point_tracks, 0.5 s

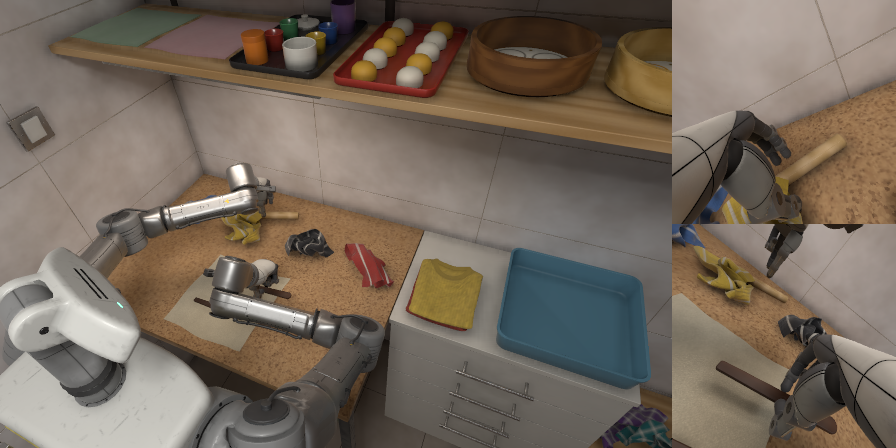R -207 190 1195, 5 72 69, 42 -65 64, 4, tips 17 37 122, 19 65 123, 7 48 68, -11 46 60. L -238 -58 1398, 5 72 69, -8 69 -72, 48, tips 13 -18 134, 25 -83 135, 6 -82 135, -11 -43 71. Base. Camera 1806, -5 -72 -69
0: (256.2, 261.5, 1.112)
1: (261.7, 291.5, 1.188)
2: (266.0, 285.4, 1.203)
3: (0.017, 0.037, 0.122)
4: (0.019, 0.065, 0.123)
5: (0.007, 0.048, 0.068)
6: (-0.011, 0.046, 0.060)
10: (258.9, 177.6, 1.315)
11: (263.1, 212.5, 1.373)
12: (267.1, 199.4, 1.422)
13: (0.013, -0.018, 0.134)
14: (0.025, -0.083, 0.135)
15: (0.006, -0.082, 0.135)
16: (-0.011, -0.043, 0.071)
base: (0.000, 0.000, 0.000)

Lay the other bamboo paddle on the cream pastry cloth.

0: (226.5, 268.8, 1.106)
1: (234.2, 298.1, 1.183)
2: (238.3, 292.9, 1.196)
3: (0.018, 0.042, 0.120)
4: (0.020, 0.060, 0.121)
6: (-0.011, 0.046, 0.061)
10: (263.2, 176.2, 1.343)
11: (267.3, 210.3, 1.402)
12: (271.1, 197.4, 1.451)
